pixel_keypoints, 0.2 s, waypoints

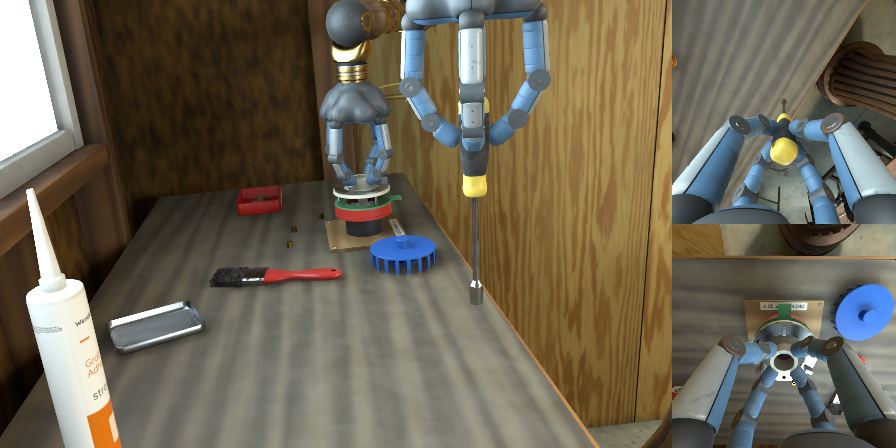R 46 -94 1242, 8 94 32, -65 29 -70, 33, tips 0 -27 178, 27 0 178, 0 26 178, -26 0 178. L 141 -96 657, 8 94 32, 21 -33 92, 26, tips 0 23 177, 22 0 178, 0 -23 178, -21 0 177. Base. Camera 1383, -9 -94 -32

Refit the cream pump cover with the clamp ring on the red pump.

R518334500529423495516430504t500513494i482499491m500484492r518499491 L634173500636353490636362510t502484491i482497491m501523486r515500492 B500500500
